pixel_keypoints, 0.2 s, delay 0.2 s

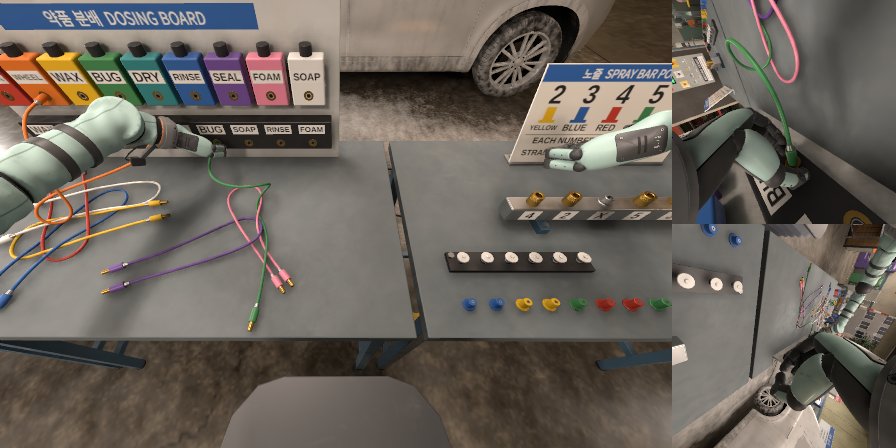R 347 -112 391, 1 -30 95, -94 31 11, 0, tips 15 31 90, 16 48 92, 5 37 63. L -317 -198 648, -1 -29 96, -95 -31 -10, 30, tips 14 -8 104, 15 -54 93, 4 -47 104. Base. Head 0 45. Camera 1328, 0 -58 -81

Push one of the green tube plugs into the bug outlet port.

R808397499726389500713396500t500500500i500500500m500500500 L350386499368381500384390499t500499501i500500500m500503498
